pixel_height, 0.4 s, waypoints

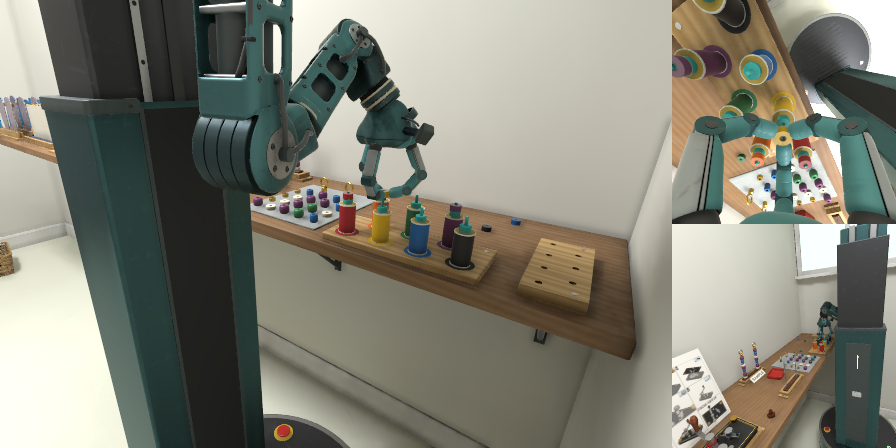R 85 184 606, 1 100 0, -100 1 4, 15, tips 0 -17 135, 12 7 136, -14 8 135. Base. Camera 278, 1 36 93, 100 -3 0

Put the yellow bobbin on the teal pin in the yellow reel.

R381203083500500500485t500505497i490494494m510494494 B500500500
